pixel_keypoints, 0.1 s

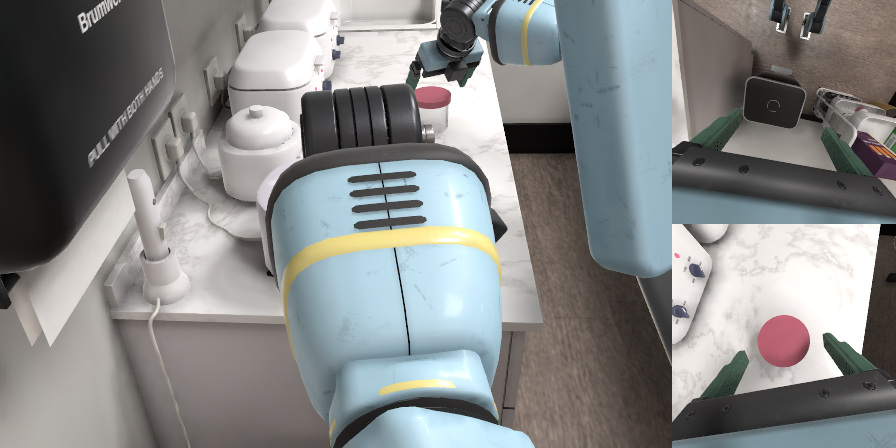R 198 -275 1337, -12 39 91, 94 -24 23, 104. L 28 119 544, 6 82 57, -11 58 -81, 110. Camera 1544, -6 -82 -57

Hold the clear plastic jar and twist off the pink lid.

R612244512568308511623289511 L528542499
